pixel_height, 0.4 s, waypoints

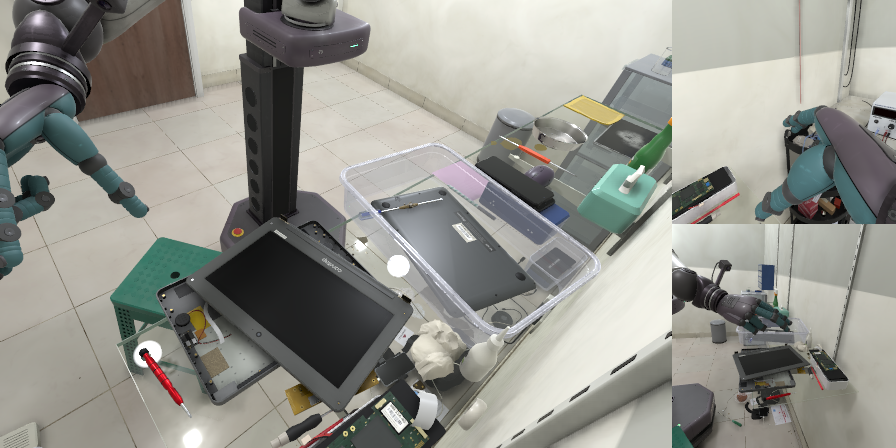R -191 243 220, 56 66 -50, -38 -33 -86, 96, tips 15 -12 123, 24 105 124, 6 106 125, -10 40 66, -21 39 60. Camera 503, 8 70 71, 99 -12 0

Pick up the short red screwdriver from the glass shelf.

R116298152500500500500t500500500i500500500m499500500r500500500l500500500
